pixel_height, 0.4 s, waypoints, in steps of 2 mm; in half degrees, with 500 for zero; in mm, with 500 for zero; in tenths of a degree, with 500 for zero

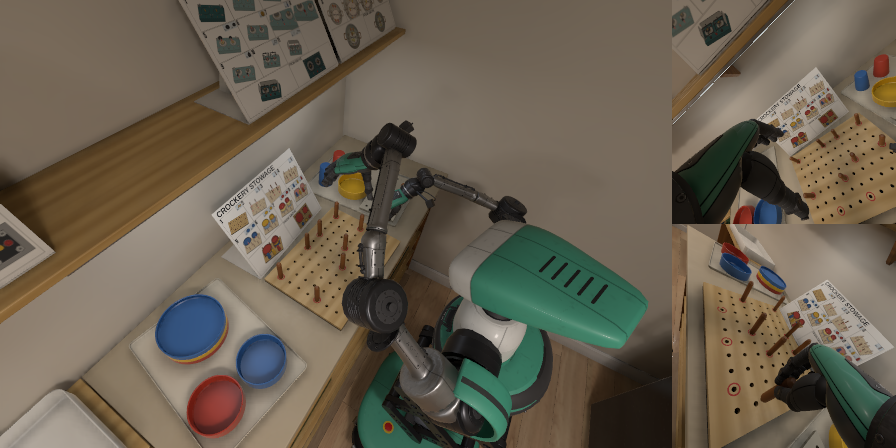R 210 886 788, -14 99 -4, -96 -15 -24, 5, tips 16 41 124, 22 56 125, 2 65 126, -10 40 66, -21 39 60. L 60 569 625, 0 100 0, 83 0 -55, 96, tips 15 12 123, 21 -106 124, 4 -106 125, -13 -107 122, -28 -104 102. Base. Camera 1895, 3 75 66, 100 -4 0

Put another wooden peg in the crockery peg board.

R367249507500473501495t499515494i499496499m502489496r500500499l500500500 L350186663 B500500500
